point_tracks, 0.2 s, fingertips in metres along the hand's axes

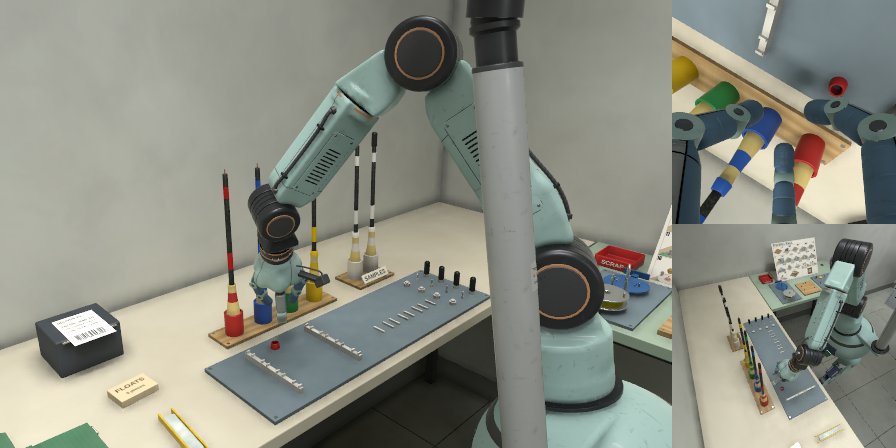R -109 159 1120, -2 71 70, -79 42 -45, 38, tips 0 -27 146, 23 13 147, -23 14 147. Base. Camera 603, 1 -94 -33
0: (276.8, 263.1, 1.036)
1: (291.9, 296.3, 1.133)
2: (267.6, 310.3, 1.107)
3 thumb: (0.000, -0.027, 0.146)
4 index: (0.023, 0.013, 0.147)
5 middle: (-0.023, 0.014, 0.147)
base: (0.000, 0.000, 0.000)

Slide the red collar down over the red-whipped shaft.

0: (275.7, 261.3, 1.040)
1: (293.4, 302.8, 1.122)
2: (265.2, 310.5, 1.105)
3 thumb: (0.000, -0.027, 0.147)
4 index: (0.023, 0.014, 0.147)
5 middle: (-0.024, 0.013, 0.147)
